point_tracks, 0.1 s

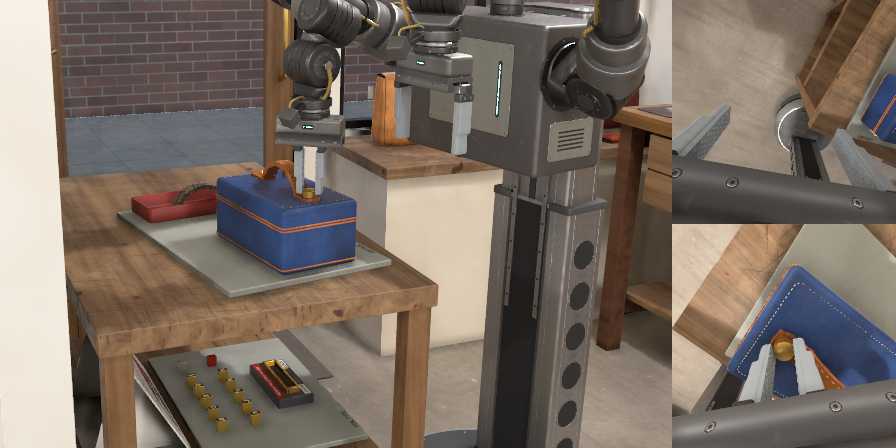R -45 -64 1652, -2 95 30, -99 -7 15, 21. L 133 -123 1381, -2 95 30, -59 -26 77, 110. Base. Camera 586, 2 -95 -30
0: (309.7, 115.1, 1.616)
1: (320.7, 185.9, 1.649)
2: (296.7, 184.3, 1.655)
10: (433.5, 50.9, 1.345)
11: (399.6, 128.0, 1.431)
12: (460.6, 145.3, 1.331)
base: (0.000, 0.000, 0.000)

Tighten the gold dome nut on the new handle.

0: (309.6, 115.2, 1.616)
1: (318.7, 185.9, 1.649)
2: (298.5, 184.5, 1.655)
10: (433.6, 51.0, 1.345)
11: (399.6, 128.0, 1.431)
12: (460.6, 145.3, 1.331)
